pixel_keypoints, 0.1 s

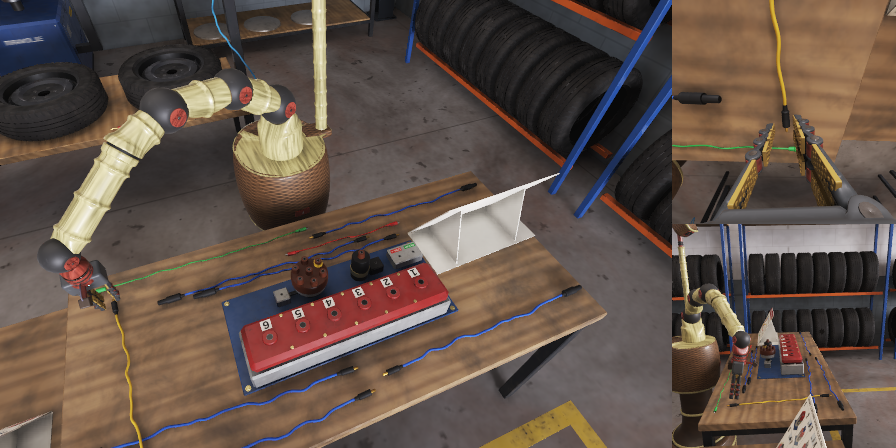R -664 217 1120, -10 52 85, -89 34 -31, 29. Base. Camera 1059, 1 -66 -75

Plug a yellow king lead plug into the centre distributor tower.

R257590511283609510265618511
